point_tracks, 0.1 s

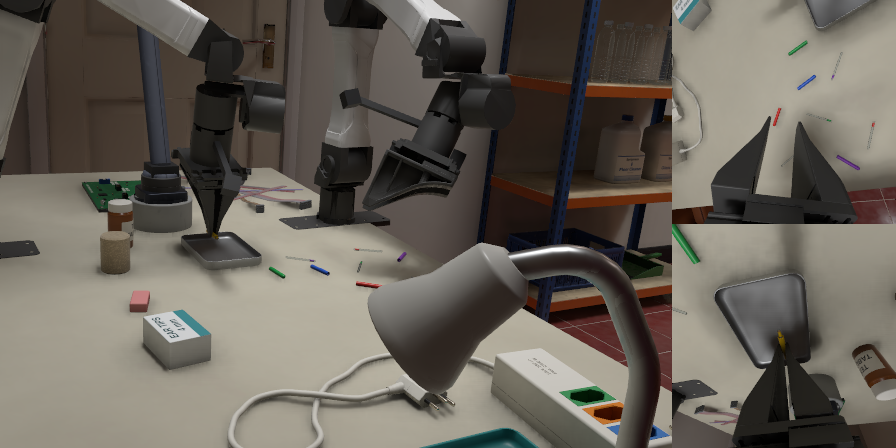R -178 6 1027, -18 86 47, -87 8 -49, 5. L 47 -33 975, -44 89 -11, 5 15 99, 30. Camera 339, 7 -96 -27
0: (221.2, 151.4, 0.971)
1: (220.3, 226.2, 1.033)
2: (203.9, 227.6, 1.021)
10: (406.5, 123.0, 0.989)
11: (369.0, 202.3, 1.000)
12: (368.8, 195.7, 0.951)

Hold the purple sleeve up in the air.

0: (221.3, 153.9, 0.972)
1: (219.4, 228.6, 1.033)
2: (206.3, 229.8, 1.023)
10: (406.5, 123.0, 0.988)
11: (368.9, 202.4, 1.000)
12: (368.7, 195.8, 0.951)
